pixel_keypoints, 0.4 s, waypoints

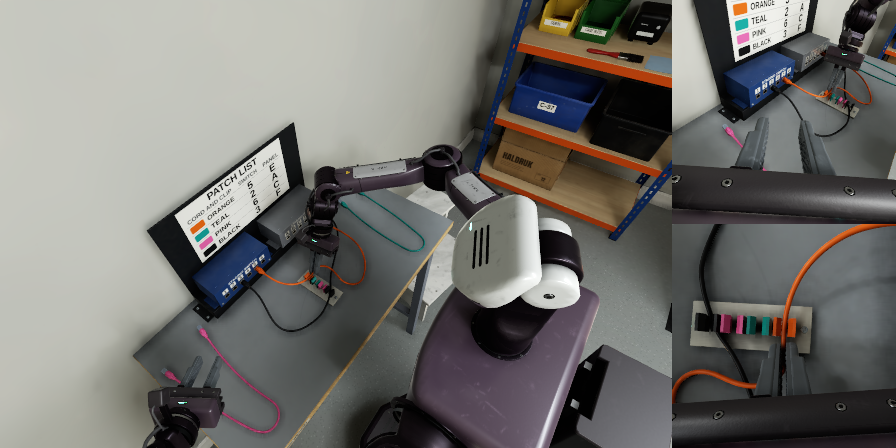R -64 131 1113, -14 87 48, -87 -34 36, 4. L -255 278 744, 6 -45 89, 100 -1 -7, 30. Base. Camera 965, -6 -64 -76

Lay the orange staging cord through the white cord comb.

R485517508481569509476566507 L346790501384707501360707501 B500499500
